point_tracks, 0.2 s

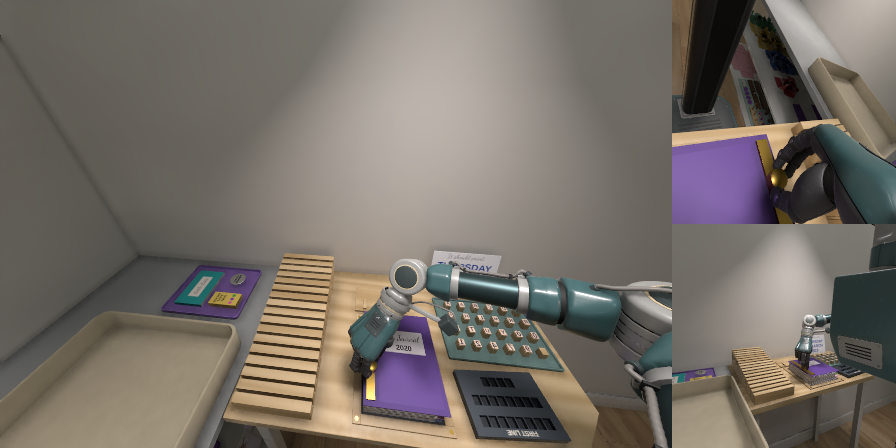R 79 310 499, 1 83 56, -79 35 -50, 16, tips 13 31 124, 24 63 125, 6 62 124, -9 41 57, -21 41 53. Base. Camera 608, 0 -84 -55
0: (375.0, 331.8, 0.432)
1: (376.0, 356.8, 0.508)
2: (364.4, 367.5, 0.490)
3: (0.013, 0.031, 0.124)
4: (0.024, 0.063, 0.125)
5: (0.006, 0.062, 0.124)
6: (-0.009, 0.041, 0.057)
7: (-0.021, 0.041, 0.053)
base: (0.000, 0.000, 0.000)

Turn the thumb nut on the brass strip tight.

0: (375.8, 332.4, 0.432)
1: (375.2, 361.8, 0.500)
2: (366.0, 363.8, 0.496)
3: (0.018, 0.050, 0.118)
4: (0.022, 0.053, 0.122)
5: (0.005, 0.055, 0.121)
6: (-0.010, 0.042, 0.057)
7: (-0.021, 0.042, 0.052)
